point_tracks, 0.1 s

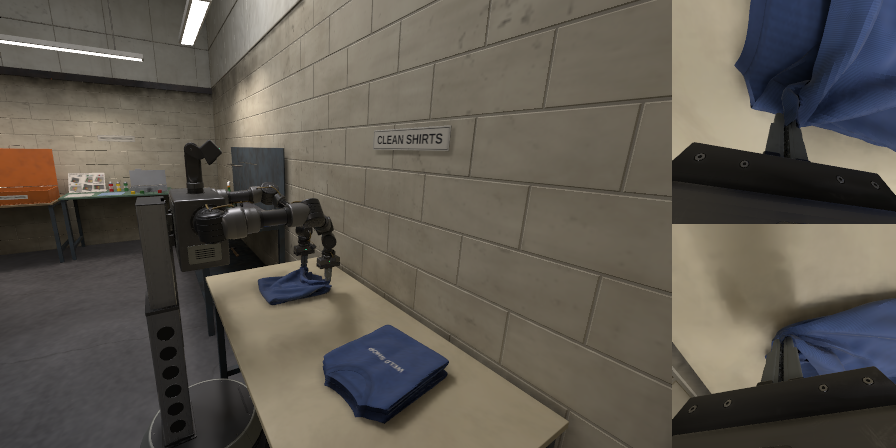R -41 282 1548, -2 97 24, -87 9 -48, 3. L -181 237 1737, -2 97 24, -87 10 -48, 4. Base. Camera 722, 2 -97 -24
0: (327.4, 256.3, 1.520)
1: (329.0, 278.2, 1.554)
2: (325.0, 279.0, 1.543)
10: (303.2, 244.6, 1.709)
11: (301.3, 265.0, 1.731)
12: (305.2, 264.3, 1.743)
base: (0.000, 0.000, 0.000)

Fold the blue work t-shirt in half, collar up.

0: (329.8, 260.3, 1.533)
1: (331.6, 281.9, 1.567)
2: (327.2, 282.8, 1.555)
10: (305.3, 247.7, 1.720)
11: (303.3, 268.0, 1.742)
12: (307.5, 267.2, 1.755)
